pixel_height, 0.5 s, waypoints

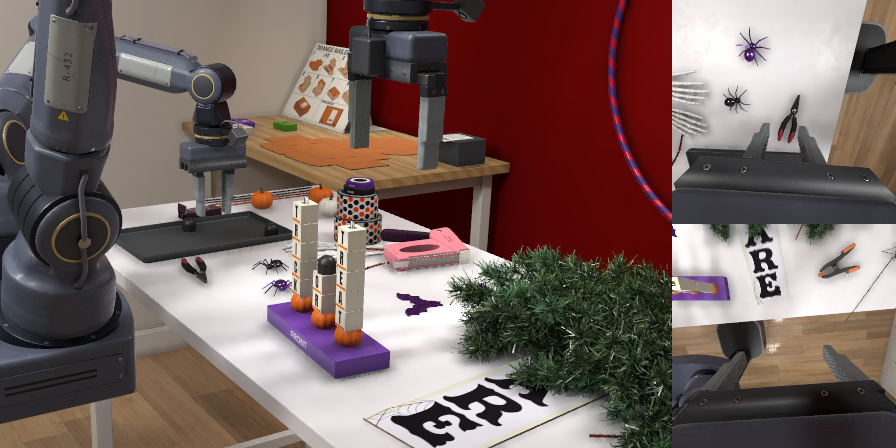R 64 187 958, 0 100 0, 54 0 -84, 110. L -210 438 1621, 0 100 0, -85 0 -53, 40. Base. Camera 571, 1 27 96, 100 -3 0

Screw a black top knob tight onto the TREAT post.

R391145384 L200204098500431500500 B500500500
